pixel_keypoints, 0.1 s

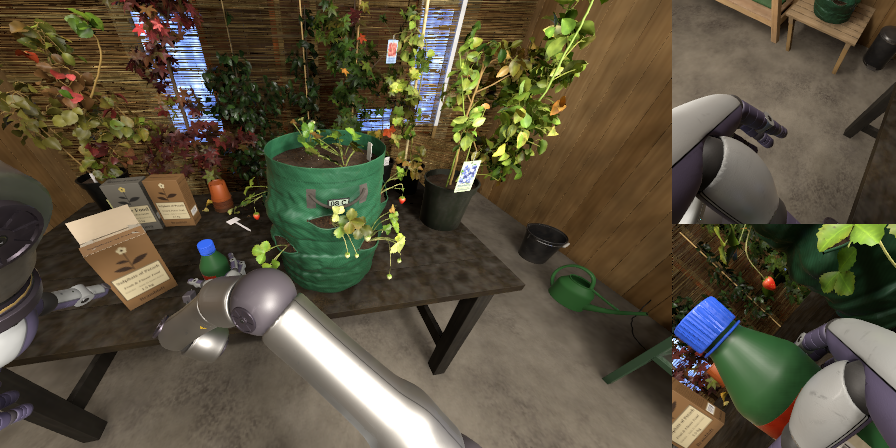R -376 140 714, -75 -24 61, 65 -44 62, 106, tips 17 -12 136, 28 115 137, 6 115 138, -18 116 134. L -338 135 273, -24 28 93, 51 -78 37, 106, tips 17 12 136, 28 -115 137, 5 -116 138, -18 -116 134. Camera 660, 0 -81 -59

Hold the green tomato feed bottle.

R395589503356584503395549503t500500500i500501500m500500500r500500500 L101716499
